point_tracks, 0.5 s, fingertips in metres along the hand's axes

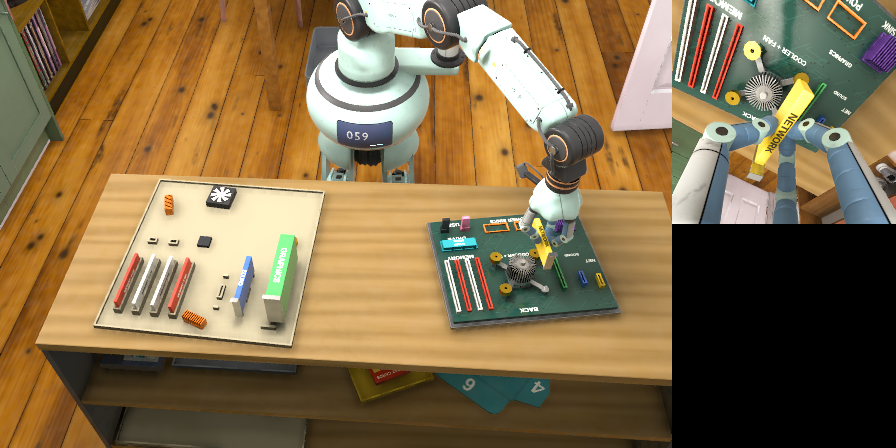R 414 27 1347, 4 67 74, 100 -9 3, 4, tips 0 -14 145, 4 7 144, -5 7 143. Base. Camera 1176, -4 -67 -74
0: (556.8, 193.8, 1.258)
1: (538.2, 237.0, 1.346)
2: (550.5, 236.0, 1.347)
3 thumb: (0.000, -0.014, 0.145)
4 index: (0.004, 0.007, 0.144)
5 middle: (-0.005, 0.007, 0.143)
base: (0.000, 0.000, 0.000)

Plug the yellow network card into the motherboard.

0: (556.8, 193.7, 1.258)
1: (526.9, 238.0, 1.345)
2: (561.8, 234.9, 1.348)
3 thumb: (0.000, 0.024, 0.113)
4 index: (-0.033, -0.019, 0.093)
5 middle: (0.032, -0.019, 0.095)
base: (0.001, 0.038, -0.002)
